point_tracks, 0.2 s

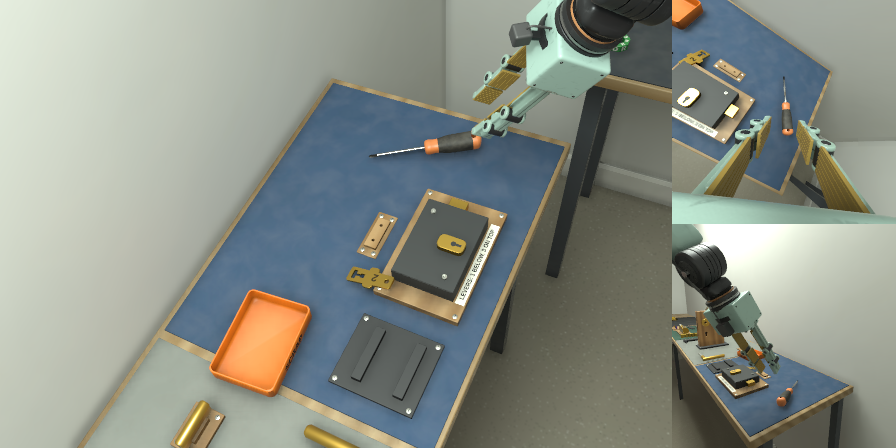R 246 -183 1126, -33 31 89, 9 -93 35, 52. Camera 990, -13 -56 -82
0: (530.7, 71.9, 1.019)
1: (487.1, 128.8, 1.113)
2: (487.9, 89.8, 1.138)

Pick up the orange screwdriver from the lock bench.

0: (522.3, 73.5, 1.066)
1: (473.8, 131.6, 1.144)
2: (472.2, 96.6, 1.178)
